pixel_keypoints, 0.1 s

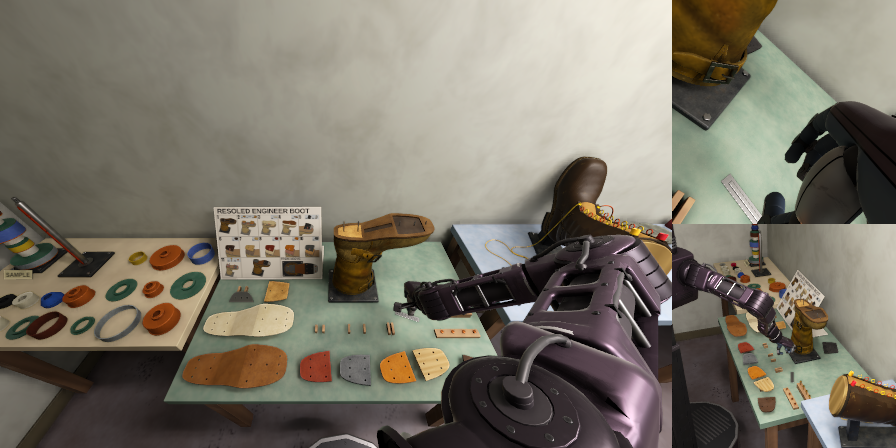R 218 243 685, 0 76 65, 7 -65 76, 16, tips 14 19 91, 14 60 91, 5 36 63, -9 34 56, -18 33 50. Base. Camera 754, 0 -76 -65

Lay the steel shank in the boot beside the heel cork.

R581592560572631555572616552t500500500i500500501m500500500r500500500l501500500
